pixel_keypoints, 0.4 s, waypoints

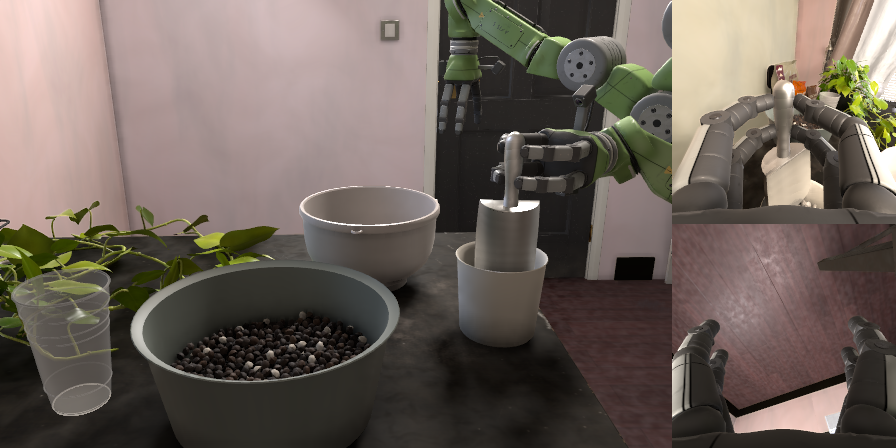R 280 -227 1395, 2 95 32, -46 29 -84, 126, tips 18 -74 147, 18 74 147, -18 74 147, -18 -74 147. L 210 -69 727, -79 14 -60, -62 -25 75, 15, tips 19 15 146, 18 -16 146, -18 -13 146, -18 13 145. Camera 1318, -2 -95 -32

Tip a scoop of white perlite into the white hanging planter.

R625266500 L735417489670448488684457504t500475487i500538478m500537476r500466479
